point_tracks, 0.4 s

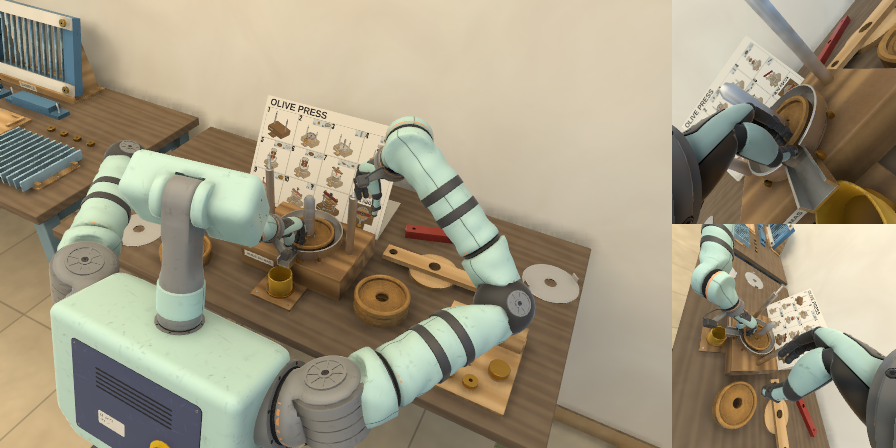R 61 -41 1024, -4 78 62, -37 -59 72, 44, tips 13 11 105, 18 68 106, 3 68 105. L -96 51 1298, 8 62 78, -55 68 -48, 3, tips 13 -33 103, 19 -49 105, 4 -49 104. Base. Camera 1720, 5 -78 -62
0: (372.3, 146.6, 0.949)
1: (373.9, 211.0, 1.001)
2: (360.2, 192.0, 1.047)
3: (0.013, 0.011, 0.105)
4: (0.018, 0.068, 0.106)
5: (0.003, 0.068, 0.105)
10: (288.2, 212.8, 1.204)
11: (292.5, 247.6, 1.292)
12: (298.1, 240.8, 1.303)
13: (0.013, -0.033, 0.103)
14: (0.019, -0.049, 0.105)
15: (0.004, -0.049, 0.104)
base: (0.000, 0.000, 0.000)

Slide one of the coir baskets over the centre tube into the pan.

0: (372.3, 146.5, 0.949)
1: (373.9, 211.0, 1.001)
2: (360.1, 192.0, 1.047)
10: (288.2, 213.1, 1.205)
11: (291.6, 248.9, 1.292)
12: (298.9, 240.1, 1.306)
13: (0.013, -0.029, 0.103)
14: (0.019, -0.053, 0.105)
15: (0.004, -0.053, 0.105)
